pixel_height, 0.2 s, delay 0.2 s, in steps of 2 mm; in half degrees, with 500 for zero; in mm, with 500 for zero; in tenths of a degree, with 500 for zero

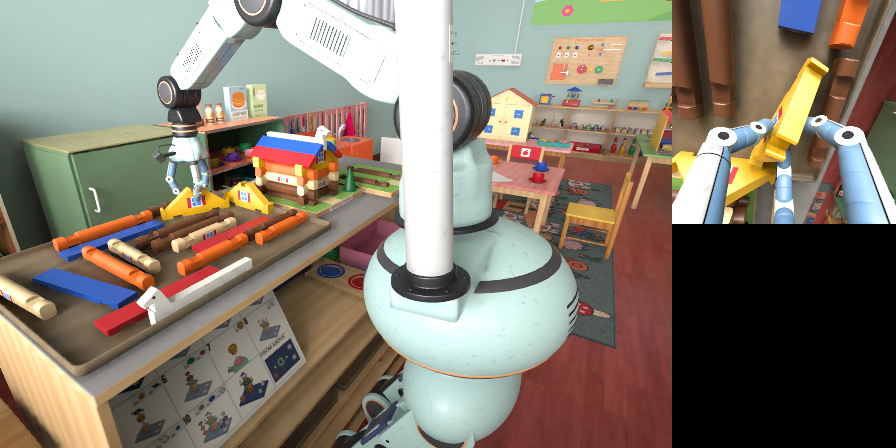R -368 320 939, 0 100 0, -58 0 81, 34, tips 0 -22 148, 23 13 147, -22 13 147. Base. Camera 1197, 0 40 92, 100 -1 0

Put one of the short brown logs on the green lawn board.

R193192438500500500481t500515495i491493498m508493498 B500500500
